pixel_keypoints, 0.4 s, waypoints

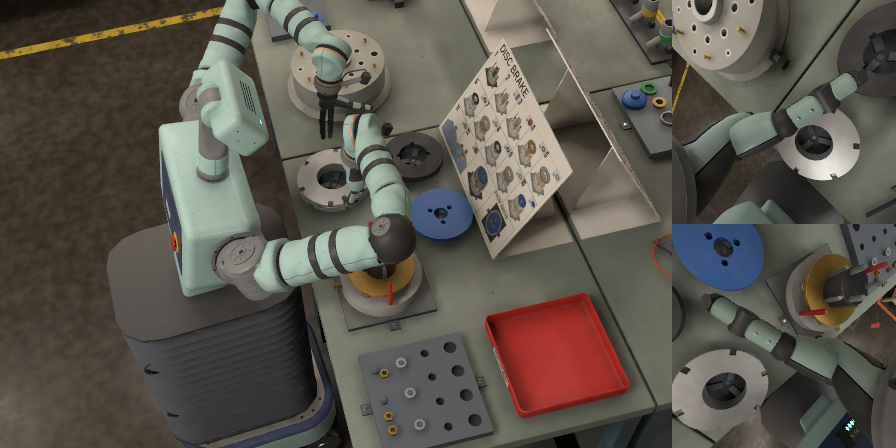R 23 -103 1960, -33 -6 94, 15 98 12, 69, tips 101 3 42, 17 85 106, 3 84 105. L -12 -208 2039, 4 99 12, 22 11 -97, 70, tips 101 -4 42, 22 -89 104, 4 -85 106. Base. Camera 2545, -7 -59 -80

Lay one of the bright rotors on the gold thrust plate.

R526432532503406529510458529t500500501i499500499 L485294528493370528484369529t500500500i500499500m499500500 B500500500
